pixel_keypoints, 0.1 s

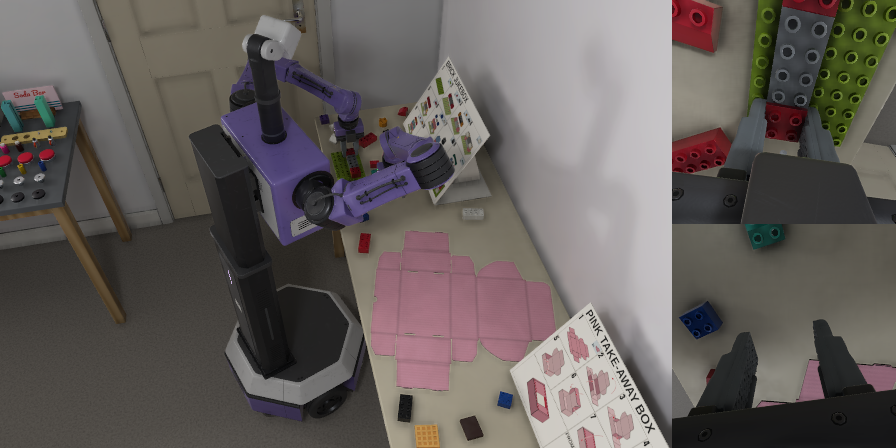R 177 -92 1939, 5 66 75, 98 -17 8, 48. L 48 -252 2177, 5 66 75, -98 17 -8, 30. Base. Camera 1479, -5 -67 -74

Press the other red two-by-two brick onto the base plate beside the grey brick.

R557411500 L511353503508394503519392503 B500500500
